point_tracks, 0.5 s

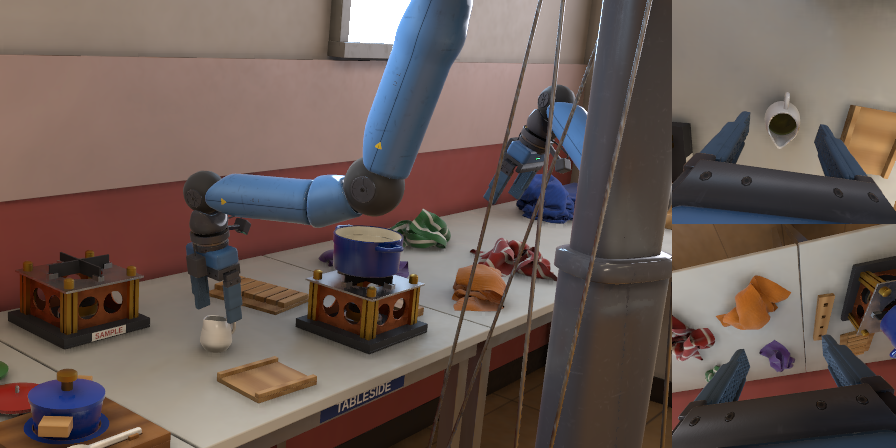R 357 -64 1883, -39 80 46, -65 12 -75, 94. L -216 153 1624, 6 94 34, 70 21 -68, 84. Base. Camera 613, 7 -97 -23
0: (530.8, 145.5, 1.827)
1: (516.4, 190.4, 1.926)
2: (489.4, 195.6, 1.840)
10: (210.2, 246.0, 1.582)
11: (234.7, 314.8, 1.588)
12: (200.0, 299.2, 1.659)
base: (0.000, 0.000, 0.000)

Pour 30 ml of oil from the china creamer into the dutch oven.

0: (530.7, 145.5, 1.828)
1: (516.4, 190.4, 1.926)
2: (489.3, 195.6, 1.840)
10: (208.5, 270.7, 1.592)
11: (233.1, 339.0, 1.598)
12: (198.2, 322.6, 1.669)
